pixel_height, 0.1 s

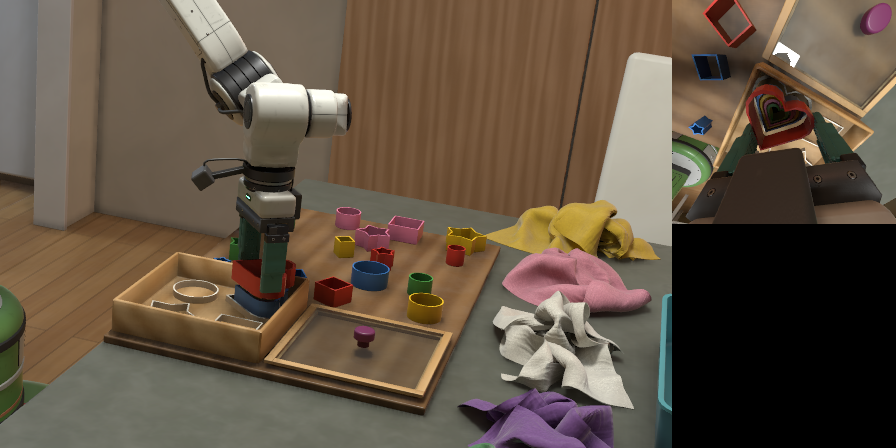R -45 560 1429, 0 100 0, 41 0 -91, 78. Base. Camera 643, 3 32 95, 99 -11 0

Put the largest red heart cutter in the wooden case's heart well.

R258279071500500500497 B500500500
